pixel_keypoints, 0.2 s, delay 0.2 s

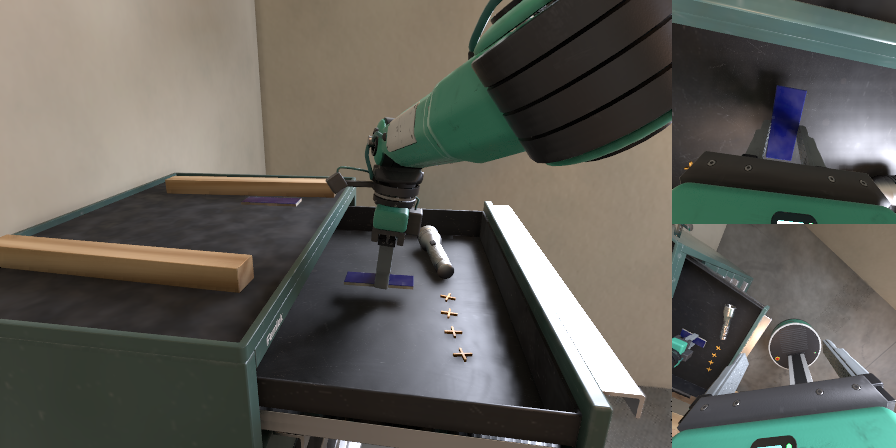R 399 -331 841, 2 95 32, 83 -19 53, 110. L 75 80 686, -10 94 32, 18 -30 94, 39. Camera 1182, -1 -95 -32

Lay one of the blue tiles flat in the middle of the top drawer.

R709148500681247500719249500 L556481506546576498544595514
